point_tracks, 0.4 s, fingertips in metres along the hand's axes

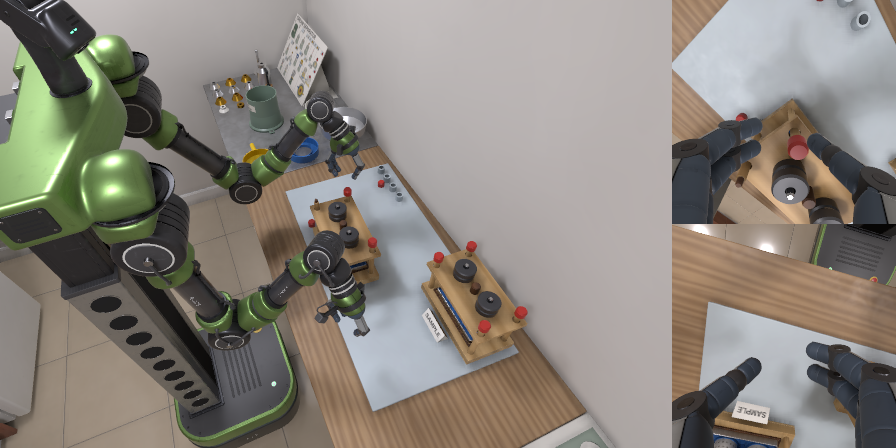R 31 243 968, 4 65 76, -66 -55 51, 42, tips 0 -30 146, 12 29 146, -12 29 146. L 30 -164 1257, 4 65 76, 91 29 -29, 42, tips 0 31 147, 12 -28 147, -12 -29 147. Base. Camera 1085, -4 -65 -76
0: (346.8, 297.5, 0.877)
1: (356.3, 330.8, 0.953)
2: (339.3, 313.7, 0.984)
3 thumb: (0.000, -0.030, 0.146)
4 index: (0.012, 0.029, 0.146)
5 middle: (-0.012, 0.029, 0.146)
10: (343.7, 141.1, 1.166)
11: (353.4, 174.0, 1.248)
12: (335.5, 169.0, 1.266)
13 thumb: (0.000, 0.031, 0.147)
14 index: (0.012, -0.028, 0.147)
15 middle: (-0.012, -0.029, 0.147)
base: (0.000, 0.000, 0.000)

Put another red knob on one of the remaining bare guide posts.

0: (347.2, 297.3, 0.878)
1: (356.6, 330.7, 0.954)
2: (339.5, 313.5, 0.985)
10: (362.8, 138.7, 1.249)
11: (371.1, 168.5, 1.334)
12: (353.3, 166.2, 1.345)
13 thumb: (0.000, 0.030, 0.146)
15 middle: (-0.012, -0.028, 0.147)
